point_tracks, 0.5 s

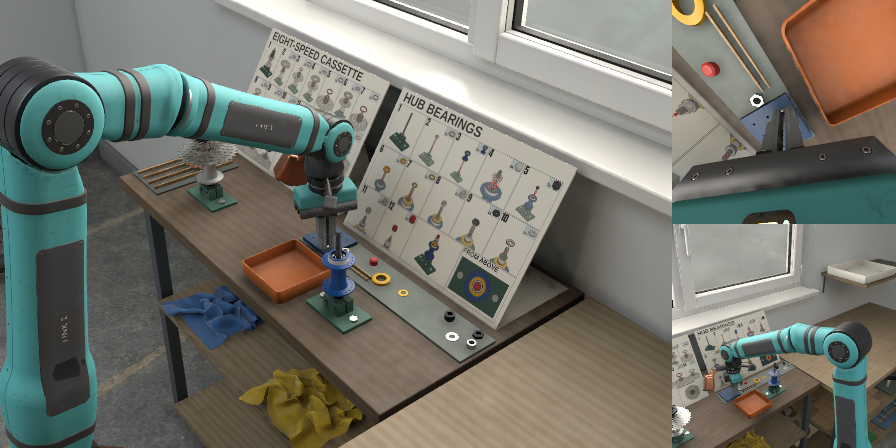R -19 33 1516, 1 84 54, -94 18 -28, 5. Camera 873, 0 -84 -54
0: (324.5, 186.1, 1.452)
1: (331.4, 238.9, 1.520)
2: (319.1, 241.3, 1.513)

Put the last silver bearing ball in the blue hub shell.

0: (320.0, 170.8, 1.391)
1: (326.7, 225.3, 1.462)
2: (315.1, 229.9, 1.450)
